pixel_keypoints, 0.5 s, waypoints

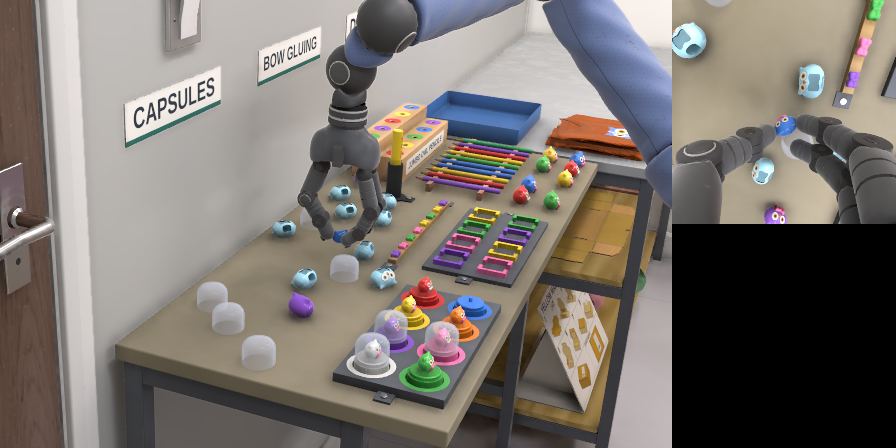R 5 9 1594, -7 92 38, 96 16 -22, 17, tips 0 -20 176, 15 22 178, -15 18 177. Base. Camera 1452, 5 -93 -37

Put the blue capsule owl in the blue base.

R544412471535516475543524468t500502499i500498499m500500500 B500500500
